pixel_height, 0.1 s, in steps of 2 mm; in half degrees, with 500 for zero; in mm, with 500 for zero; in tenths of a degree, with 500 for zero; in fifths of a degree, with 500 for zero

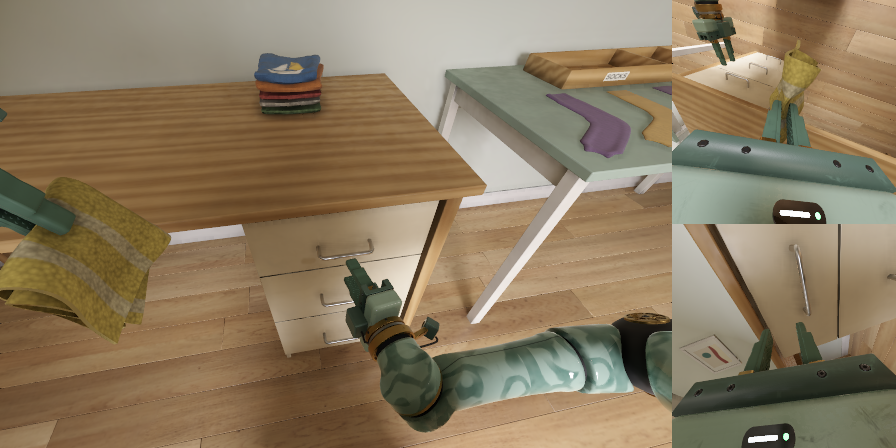R 30 429 298, -35 13 93, -5 99 -16, 34. L -252 171 173, 25 95 21, -95 28 -15, 10. Base. Head -10 45. Camera 1155, 0 71 71, 100 0 0

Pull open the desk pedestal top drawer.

R359284354497511494500 L044221492500500500497 B500500500 E501500
